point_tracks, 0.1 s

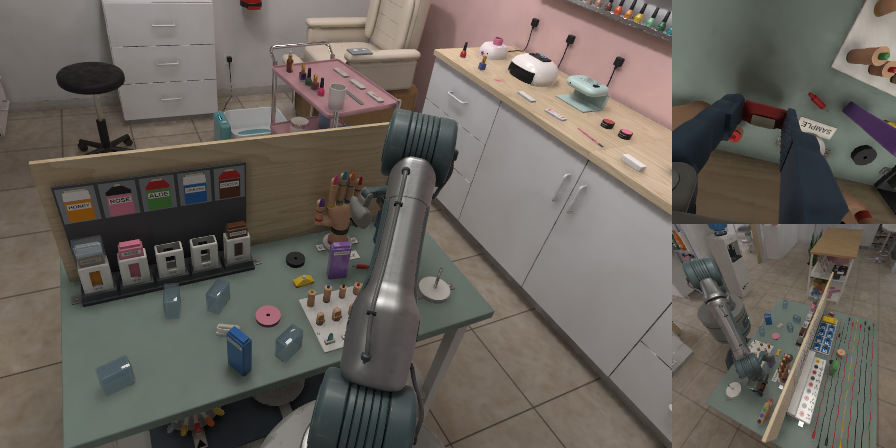R 118 42 1260, -19 75 63, -86 18 -48, 49. Base. Camera 878, 12 -77 -63
0: (391.0, 204.0, 1.184)
1: (389.2, 236.2, 1.276)
2: (368.3, 241.2, 1.243)
base: (0.000, 0.000, 0.000)

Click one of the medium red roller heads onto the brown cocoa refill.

0: (377.9, 194.1, 1.148)
1: (375.7, 228.5, 1.238)
2: (356.8, 232.3, 1.211)
